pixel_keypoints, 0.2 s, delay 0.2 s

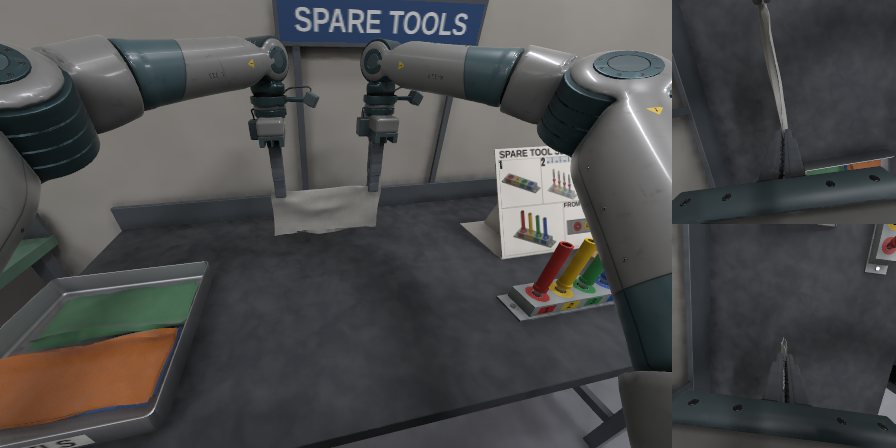R 91 -95 621, -1 85 52, 16 52 -84, 4. L -131 -77 589, 0 85 52, 16 52 -84, 4. Base. Head -11 32. Camera 449, 0 -85 -53

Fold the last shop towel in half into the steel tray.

R539367498533438504536445494 L436372499443454494443446504 B497588499
